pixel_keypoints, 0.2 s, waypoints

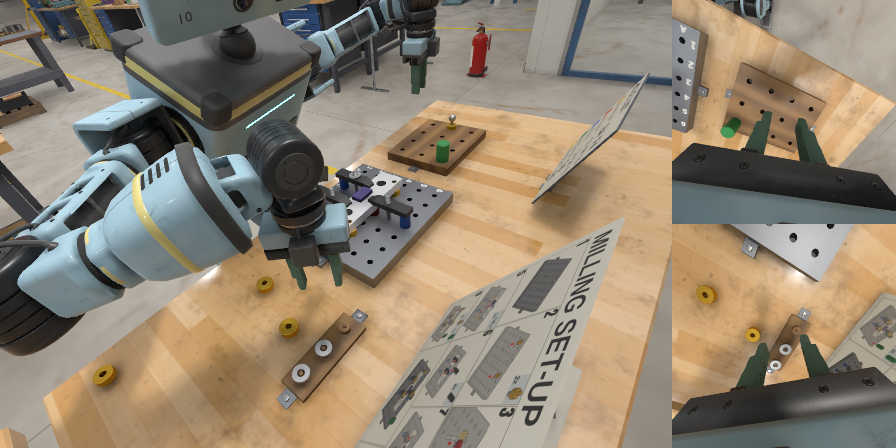R -24 82 505, 16 74 66, 99 -11 -11, 44. L 218 -364 886, 14 74 66, 49 -63 60, 34. Base. Camera 508, -15 -74 -65

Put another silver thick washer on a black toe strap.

R460544465458632467501623472 L582218500 B500500500
